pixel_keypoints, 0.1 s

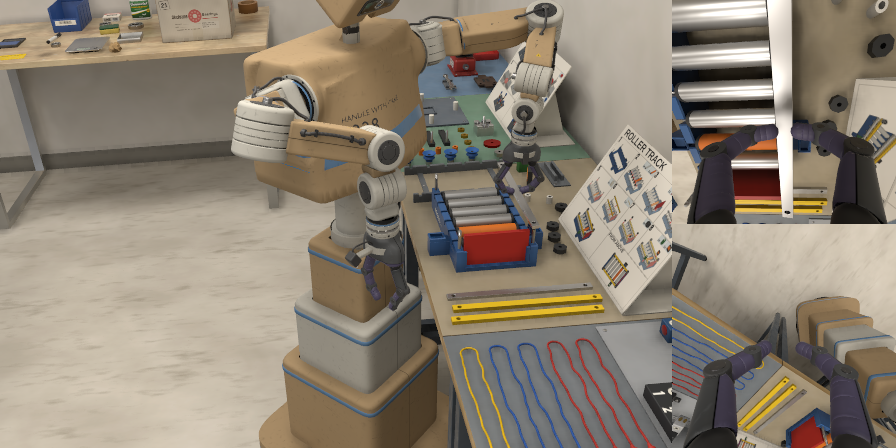R 92 140 1361, 6 86 50, -64 -36 68, 27, tips 0 -22 146, 0 21 147. L 461 -77 1839, 2 85 53, 100 -5 4, 12, tips 0 15 130, 0 -14 130. Base. Camera 995, -5 -86 -50

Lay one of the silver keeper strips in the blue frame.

R546529500557618499538600501t500500500 L684391501682453500675454501t500484488i500523484 B500500500
